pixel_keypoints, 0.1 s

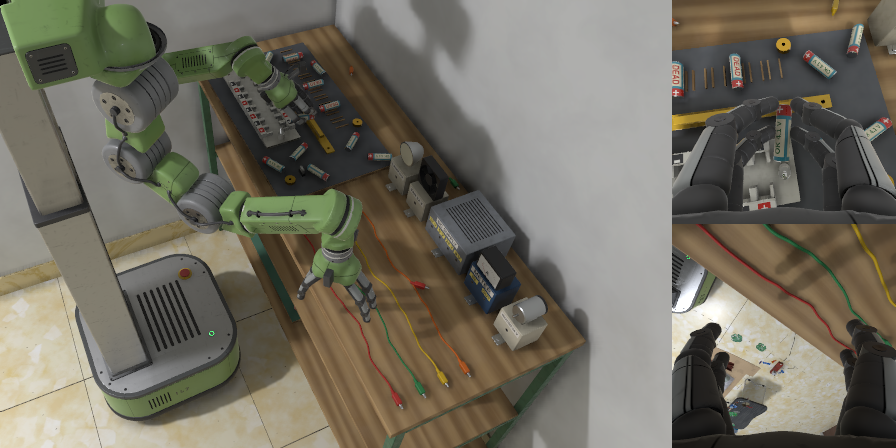R 2 157 1298, -1 69 72, 92 28 -26, 126, tips 18 -74 147, 18 74 147, -18 74 147, -18 -74 147. L -80 -297 1643, 53 37 76, 30 76 -58, 11, tips 18 14 147, 18 -13 146, -18 -16 148, -18 14 147. Base. Camera 1206, 6 -62 -78

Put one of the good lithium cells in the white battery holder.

R500555500468594500532627500 L427282511456322513451312512t500500499i500500500m500507497r500495498 B500500500
